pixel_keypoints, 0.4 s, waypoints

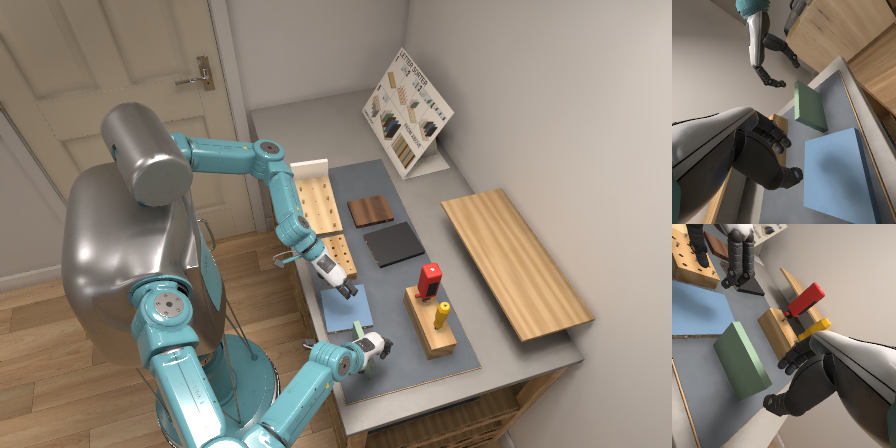R 83 329 1132, 13 63 77, 75 -57 34, 44, tips 15 17 124, 21 76 125, 4 77 125. L 15 175 1264, 30 52 80, -70 -45 56, 34, tips 15 -22 124, 21 -71 126, 4 -72 126. Base. Camera 1219, 0 -63 -78

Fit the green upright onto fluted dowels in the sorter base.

R529641524519683526540669518t500500500i500501500m500499500 L491566500498588498511602502t500494499i500506499m500503499 B500500500
